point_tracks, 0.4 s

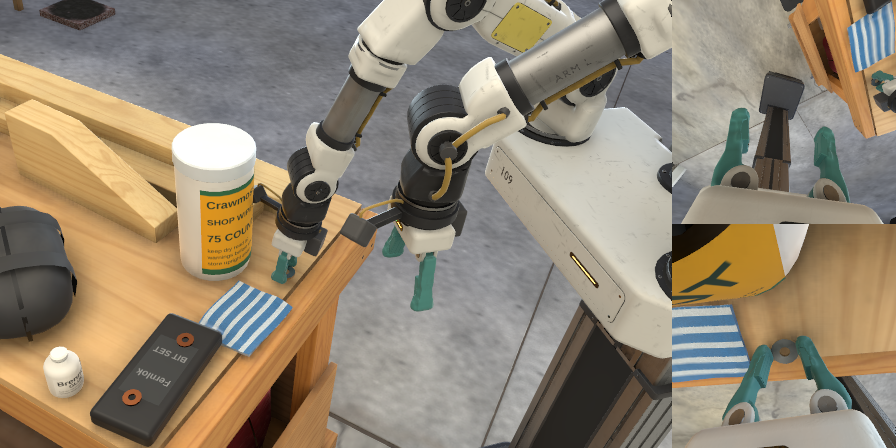R -81 67 1069, -25 71 66, 33 -58 74, 27. L 81 56 755, -11 76 64, -30 -64 71, 72. Camera 1757, 11 -76 -64
0: (300.4, 211.2, 0.989)
1: (278.4, 274.3, 1.051)
2: (289.8, 256.0, 1.086)
10: (427.2, 188.1, 0.678)
11: (391.9, 245.3, 0.788)
12: (422.7, 301.6, 0.722)

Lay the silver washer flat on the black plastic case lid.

0: (301.1, 207.6, 0.984)
1: (279.4, 270.5, 1.048)
2: (290.0, 253.5, 1.080)
10: (427.3, 188.3, 0.678)
11: (391.8, 245.6, 0.787)
12: (422.6, 301.9, 0.722)
